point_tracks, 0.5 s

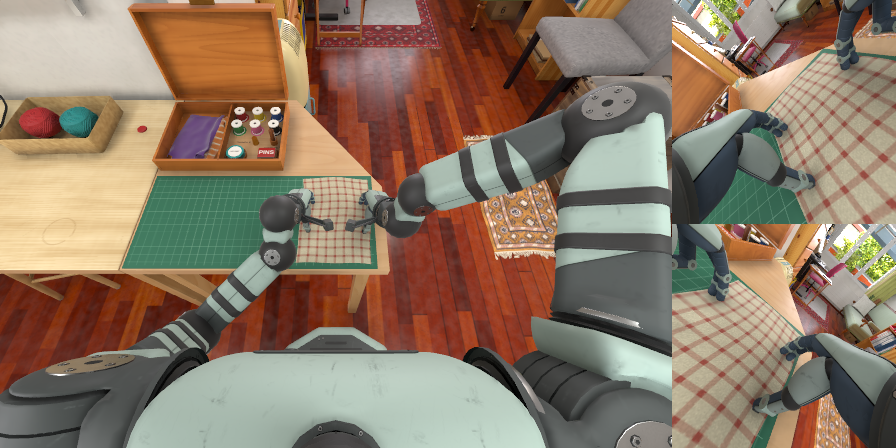R 73 -22 692, -21 43 88, 1 -90 44, 68, tips 13 -1 105, 20 80 105, 5 80 105, -9 34 55. L -69 -24 693, 11 45 88, -2 89 -46, 68, tips 12 1 105, 20 -80 105, 6 -79 105, -9 -33 56. Base. Head 0 62. Camera 1367, 0 -47 -88
0: (380.3, 189.1, 0.587)
1: (364.2, 230.3, 0.672)
2: (363.0, 199.7, 0.712)
3: (0.013, -0.001, 0.105)
4: (0.020, 0.080, 0.105)
5: (0.005, 0.080, 0.105)
6: (-0.009, 0.034, 0.055)
10: (296.7, 186.6, 0.587)
11: (306.7, 229.0, 0.673)
12: (308.9, 198.9, 0.713)
13: (0.012, 0.001, 0.105)
14: (0.020, -0.080, 0.105)
15: (0.006, -0.079, 0.105)
16: (-0.009, -0.033, 0.056)
base: (0.000, 0.000, 0.000)
head: (-0.001, 1.084)

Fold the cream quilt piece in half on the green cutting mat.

0: (379.7, 189.8, 0.589)
1: (363.8, 230.8, 0.675)
2: (362.7, 200.4, 0.714)
3: (0.012, -0.001, 0.104)
10: (297.0, 187.3, 0.590)
11: (306.9, 229.7, 0.676)
12: (309.1, 199.3, 0.716)
15: (0.005, -0.081, 0.106)
16: (-0.009, -0.033, 0.055)
